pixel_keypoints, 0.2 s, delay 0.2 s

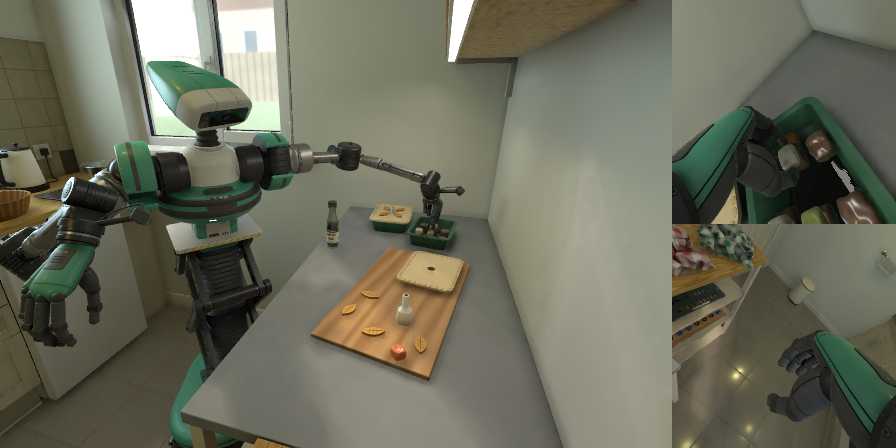R -423 172 562, 0 93 36, -10 36 -93, 40, tips 15 19 124, 21 74 125, 4 74 126, -12 75 122, -27 77 109. L 392 0 1349, 0 93 37, -44 33 -84, 20, tips 15 -22 124, 15 -72 126, 6 -44 73, -10 -40 65, -21 -39 57. Base. Camera 540, 0 -93 -36

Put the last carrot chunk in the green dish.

R225556500260635504229673496t500499500i500500501m500500500r500500500l500500500 L601446493596493489599487497t500503501i500497500m500500501r500500500l500500501 B500500500
